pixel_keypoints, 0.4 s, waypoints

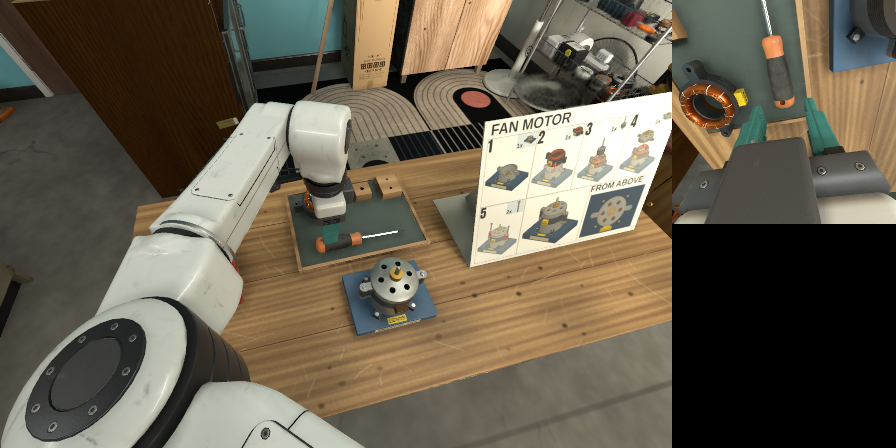R -18 4 580, 0 57 82, 22 80 -55, 48. Base. Head -12 56. Camera 578, 0 -56 -83

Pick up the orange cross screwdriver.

R489457547488493538495533541 B500500500 E500500
